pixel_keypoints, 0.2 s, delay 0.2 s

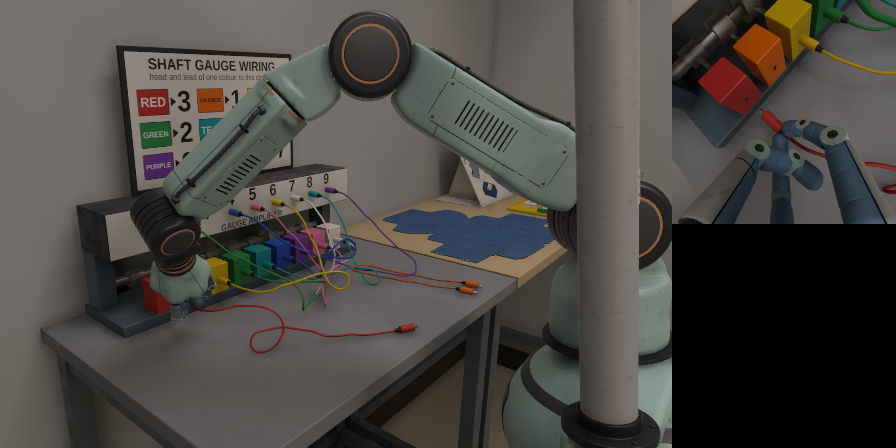R -260 140 911, -11 56 82, 81 53 -25, 14, tips 0 28 100, 9 1 143, -8 -1 143. Base. Camera 1295, 1 -96 -27

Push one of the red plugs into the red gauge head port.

R338569517344613513352623517t500500500i487499493m513499493
